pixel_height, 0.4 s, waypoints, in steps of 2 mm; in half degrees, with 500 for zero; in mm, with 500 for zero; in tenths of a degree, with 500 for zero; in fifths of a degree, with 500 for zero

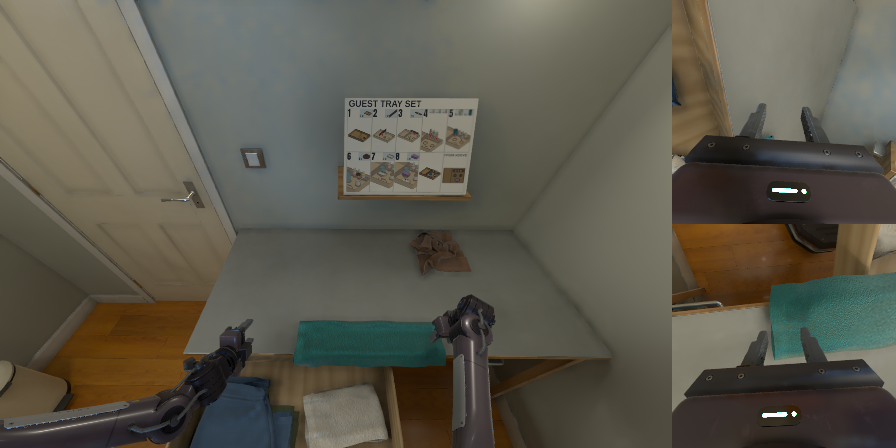R 342 769 276, -9 100 3, -100 -9 0, 47. L -270 720 279, 6 64 76, 0 -76 64, 50. Base. Head 0 43. Camera 1618, 0 68 73, 100 0 0

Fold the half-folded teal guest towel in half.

R438342410496500499500 L248331449 B500500500
